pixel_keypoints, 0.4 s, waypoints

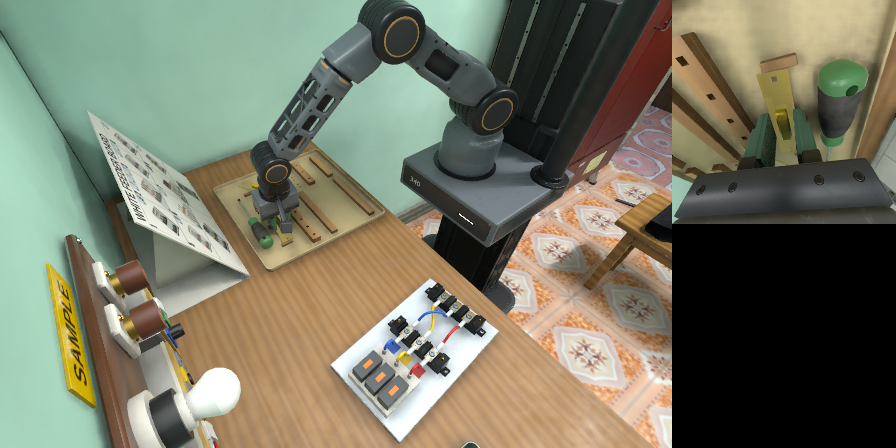R -142 -10 921, -4 62 79, -86 38 -33, 23. Base. Camera 1484, 0 -70 -72

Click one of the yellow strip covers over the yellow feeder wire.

R437443503446491498438495507 B500500500
